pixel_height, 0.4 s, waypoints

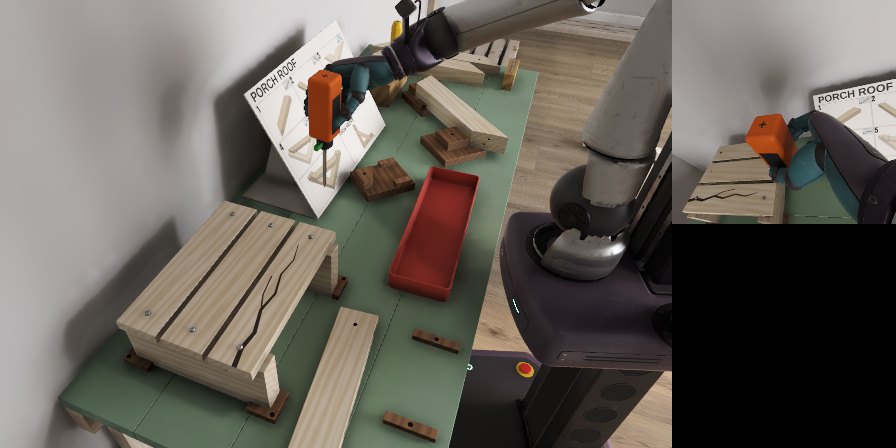R -19 423 728, -48 58 -66, -81 0 59, 36, tips 15 19 125, 24 69 125, 6 71 125, -10 43 56, -22 41 51. Base. Camera 721, 0 67 74, 100 0 0

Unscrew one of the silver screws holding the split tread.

R306148299499476500485t504533490i498484495m499485494r500500500l500500500
